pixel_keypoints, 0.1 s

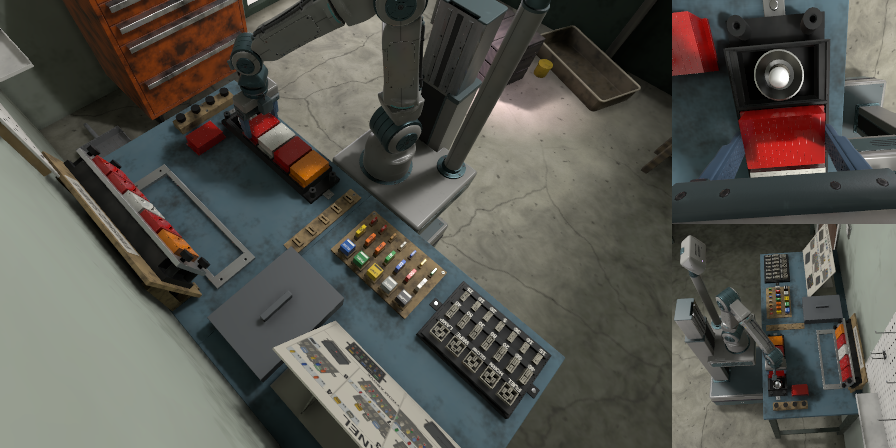R -205 -274 1057, -4 47 88, 70 -61 36, 83. Base. Camera 873, 5 -47 -88

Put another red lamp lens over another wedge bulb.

R419299501412363503438337498 B500500500
